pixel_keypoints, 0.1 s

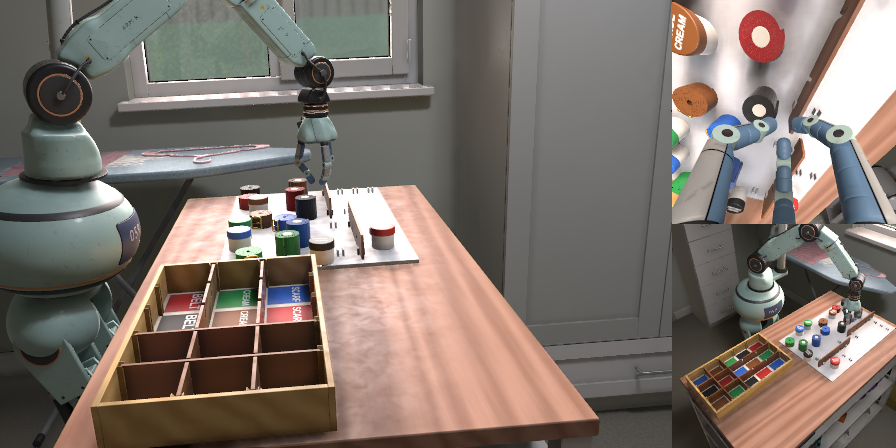R -41 -112 1588, 4 96 29, 100 -2 -7, 19, tips 0 -18 147, 15 9 147, -15 9 146. Base. Camera 475, -4 -95 -30

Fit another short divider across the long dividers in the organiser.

R484352531477424530495422532i500500500m501500500
